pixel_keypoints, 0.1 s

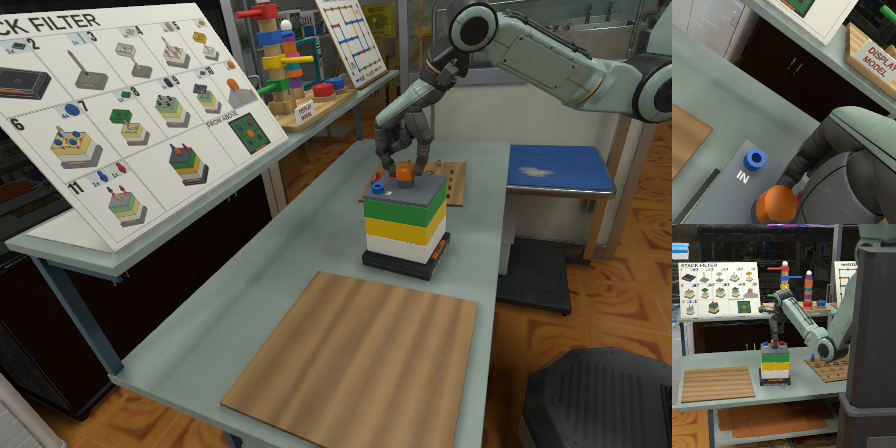R 134 -112 717, 19 87 46, -85 -9 51, 19, tips 19 29 149, 21 79 150, 8 54 76, -13 51 67. Base. Camera 494, -12 -86 -50

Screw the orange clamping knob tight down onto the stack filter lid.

R562321501572415501563413498t503511498i502487496m500499501r500500500 B500500500
